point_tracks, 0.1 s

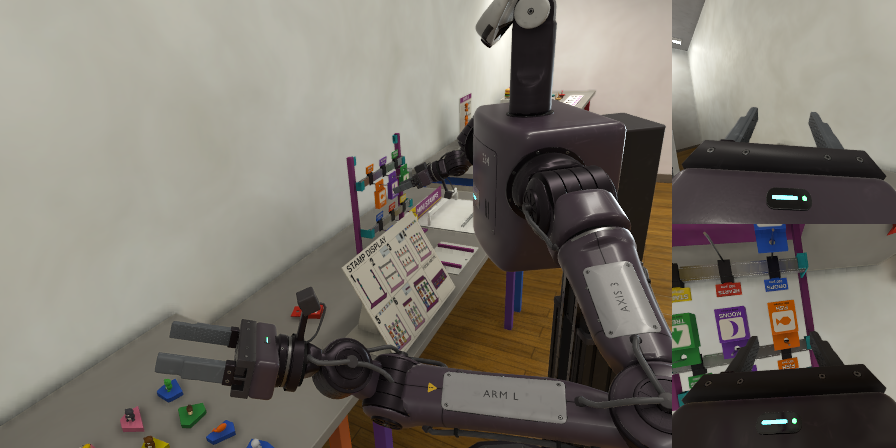R 225 -129 1551, -79 32 53, -43 33 -84, 73. L -192 145 533, -96 -20 -20, -16 -20 97, 74. Base. Camera 800, -11 -91 -39
0: (430.9, 172.7, 1.488)
1: (403.8, 182.4, 1.590)
2: (395.5, 189.4, 1.512)
10: (273.0, 358.5, 0.557)
11: (180.3, 328.0, 0.578)
12: (165.7, 364.8, 0.487)
base: (0.000, 0.000, 0.000)

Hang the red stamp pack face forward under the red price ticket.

0: (426.1, 173.8, 1.453)
1: (396.9, 186.4, 1.547)
2: (390.7, 192.3, 1.463)
10: (273.1, 358.5, 0.557)
11: (180.4, 327.9, 0.578)
12: (165.7, 364.7, 0.487)
base: (0.000, 0.000, -0.001)
